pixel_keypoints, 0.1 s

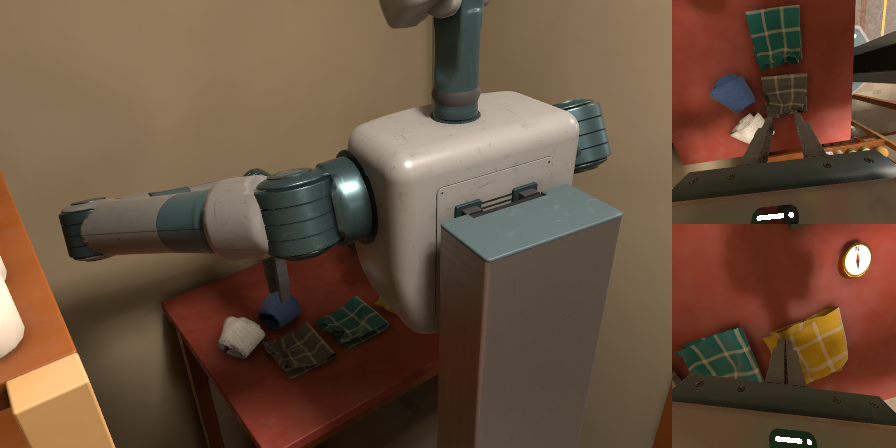R 141 180 1558, 13 86 50, 98 -18 6, 2. L -129 154 1343, 10 88 46, 55 33 -76, 40. Base. Camera 980, -7 -86 -50

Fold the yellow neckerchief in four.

R540544503544600503549598503 L435531500 B500500500
